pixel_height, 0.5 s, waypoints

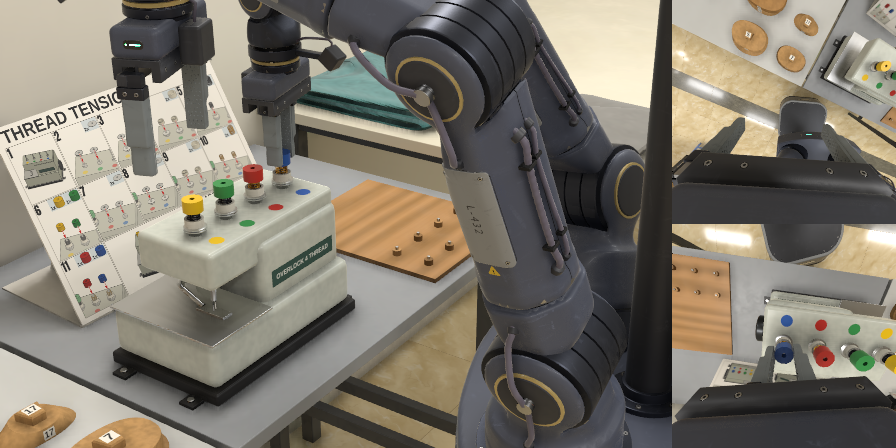R -93 567 1406, 0 100 0, -41 0 -91, 26. L -166 378 982, 0 100 0, 28 0 96, 110. Base. Camera 808, -1 43 90, 100 3 0

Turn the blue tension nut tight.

R279152240500500500515 L171137430500500500500
